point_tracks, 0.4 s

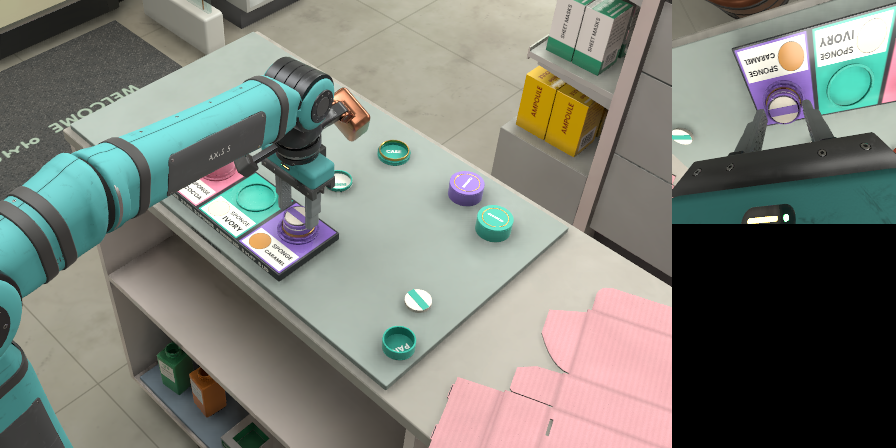R -58 -21 1335, -2 70 72, -71 -52 48, 50. Base. Camera 1014, 2 -70 -72
0: (296.4, 150.7, 1.249)
1: (313.0, 220.9, 1.318)
2: (282.0, 198.0, 1.352)
base: (0.000, 0.000, 0.000)

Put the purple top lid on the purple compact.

0: (307.3, 140.1, 1.242)
1: (323.3, 211.4, 1.311)
2: (292.0, 188.5, 1.345)
